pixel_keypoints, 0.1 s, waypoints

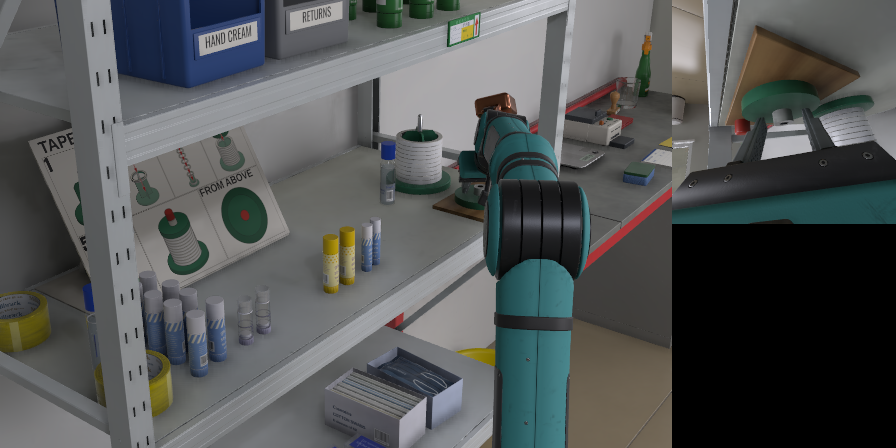R 285 -75 1843, -2 35 94, -100 2 -3, 50. Base. Camera 715, 0 -92 -40

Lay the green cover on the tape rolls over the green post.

R653405500651442500634443500 B500501500
